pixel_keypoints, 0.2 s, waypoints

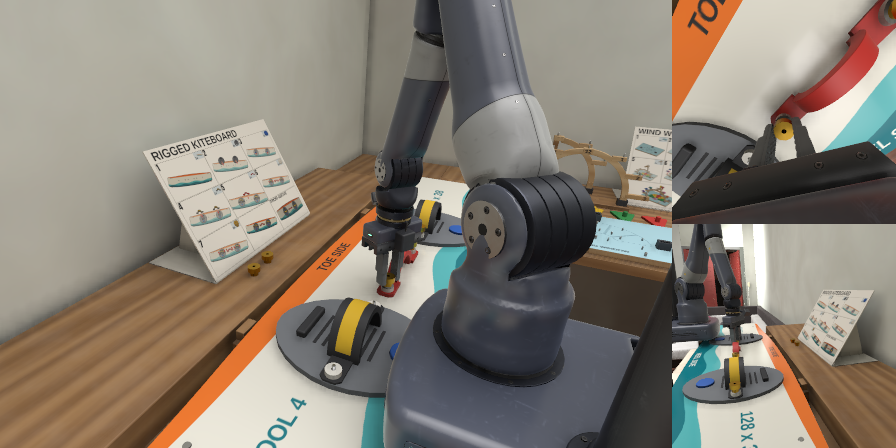R 105 104 810, -3 91 42, 83 -21 52, 25. Base. Camera 477, 3 -91 -42

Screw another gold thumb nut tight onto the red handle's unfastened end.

R556495500542574521559578479 B500501500
